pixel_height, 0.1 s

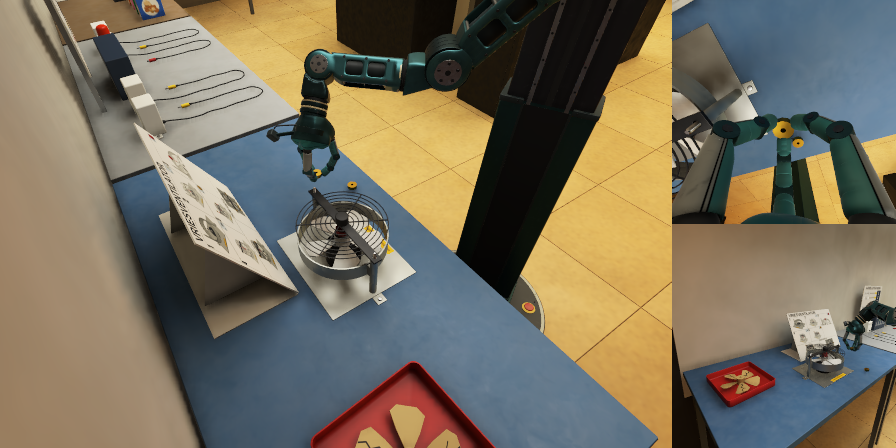R -73 614 767, -1 100 0, 32 0 95, 19, tips 0 -18 152, 15 9 152, -16 9 152. Base. Camera 717, -3 72 69, 100 4 0

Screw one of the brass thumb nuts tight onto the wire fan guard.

R314164134500481499485t500513494i486492493m515490492 B500500500
